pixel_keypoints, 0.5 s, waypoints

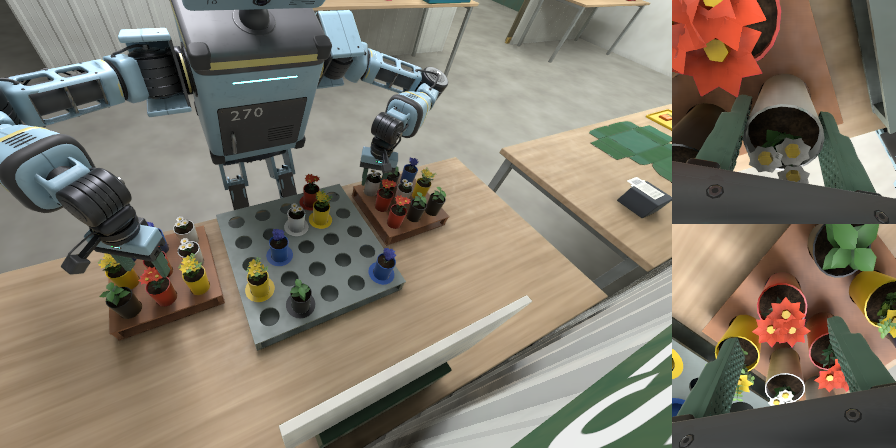R -398 91 630, -10 64 76, -99 -17 1, 66. L 124 -139 1011, -11 64 76, -98 -18 1, 50. Base. Camera 708, 10 -64 -76

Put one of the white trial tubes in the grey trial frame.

L546364438528410443547415443
